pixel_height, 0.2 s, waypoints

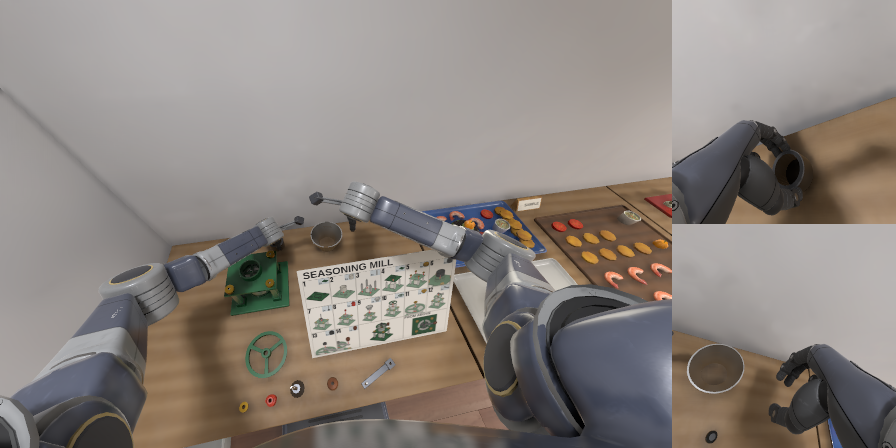R 56 539 430, 0 100 0, 20 0 98, 32, tips 15 23 124, 24 70 125, 6 70 126, -10 40 66, -21 39 60. L -232 724 483, 0 100 0, 47 0 -88, 49, tips 15 -14 124, 24 -78 126, 6 -78 125, -10 -40 62, -21 -40 56. Base. Camera 761, 0 79 62, 100 0 0

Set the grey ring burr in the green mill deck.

R353221222500500500499t500500500i500500500m500500500r500500500l500500500 L273237059500503500485t501482497i499511498m500510498r500500497l500500499 B500500500
